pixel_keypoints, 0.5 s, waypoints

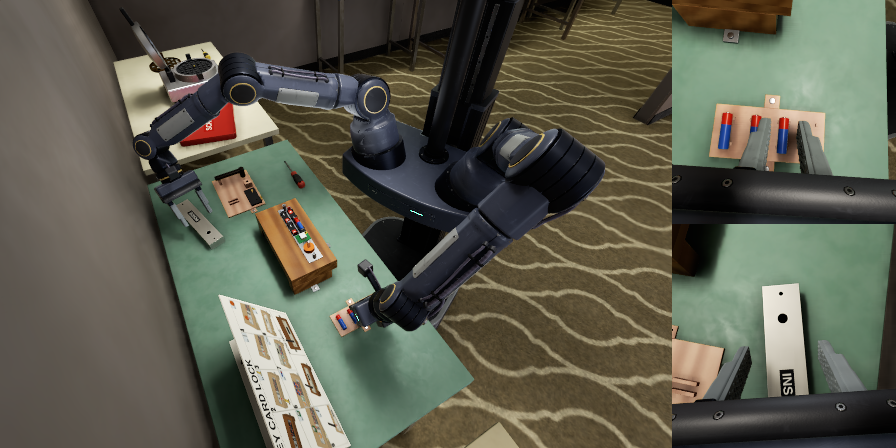R -408 -25 979, 37 84 40, -72 53 -45, 66. L 67 194 809, -24 21 95, 87 -38 31, 26. Base. Camera 783, -1 -65 -76

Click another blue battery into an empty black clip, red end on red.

R338432500 L544626520529621512523626522 B500500500
